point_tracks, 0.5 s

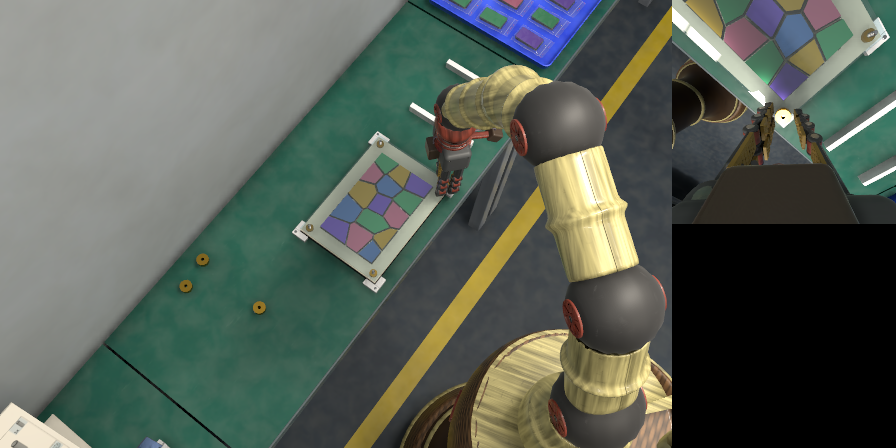R 222 -92 1628, 3 39 92, -18 -90 39, 32. Base. Camera 1520, -3 -39 -92
0: (449.1, 149.9, 1.518)
1: (446.4, 189.2, 1.618)
2: (440.4, 166.7, 1.638)
base: (0.000, 0.000, 0.000)

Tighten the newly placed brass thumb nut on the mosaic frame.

0: (449.5, 149.9, 1.517)
1: (439.3, 184.9, 1.622)
2: (447.8, 170.8, 1.634)
